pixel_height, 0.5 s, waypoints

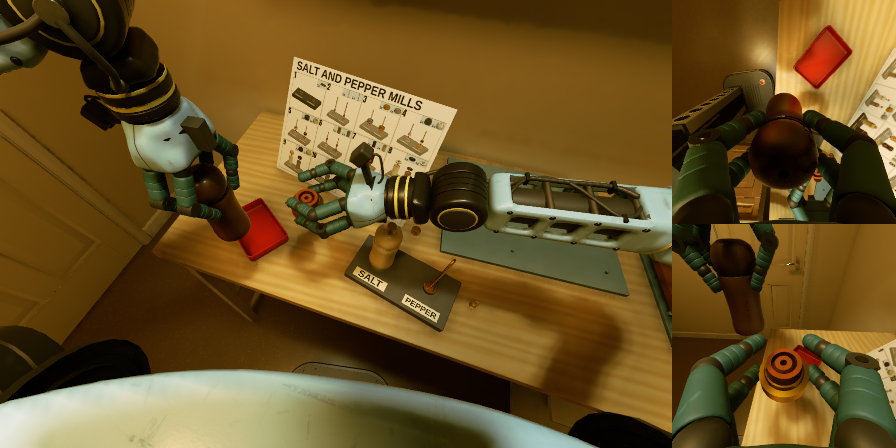R -49 336 262, -92 31 25, 26 0 97, 36, tips 19 -26 131, 19 26 131, -19 31 132, -19 -31 132. L -171 286 229, 3 100 0, 26 -1 97, 35, tips 19 26 131, 19 -26 131, -19 -26 131, -19 27 131. Base. Camera 608, 0 84 53, 100 0 0

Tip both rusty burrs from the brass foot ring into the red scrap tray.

R304196273500500500499t500500499i500500500m500457482r500543482 L209194322500500500485t499491498i500515496m501519494r500479493 B515632501
